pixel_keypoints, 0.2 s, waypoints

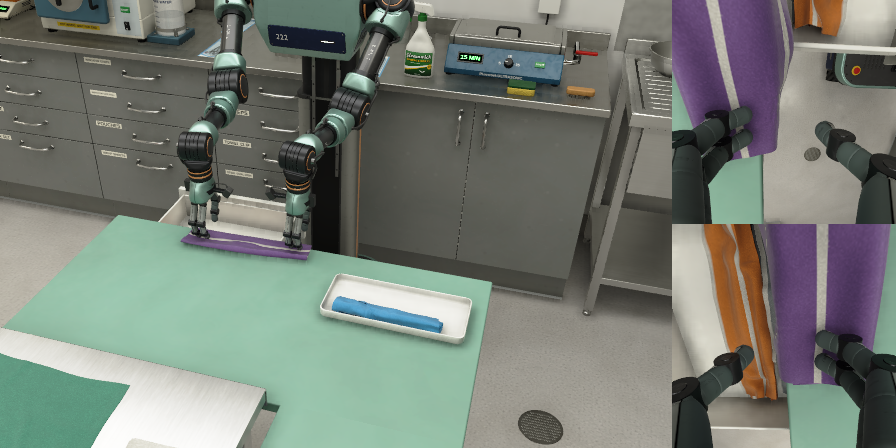R -330 2 1842, 2 80 60, -29 58 -76, 54, tips 0 -36 145, 12 35 146, -12 36 146. L -92 28 1804, 0 78 62, 29 -59 75, 56, tips 0 37 145, 12 -36 146, -12 -36 147. Base. Camera 1884, 1 -84 -55

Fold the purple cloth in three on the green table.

R367442502380486503366513500t500500500i500500500m500499500 L463457503469499505458528502t500500500i500500500m500500500 B499500500
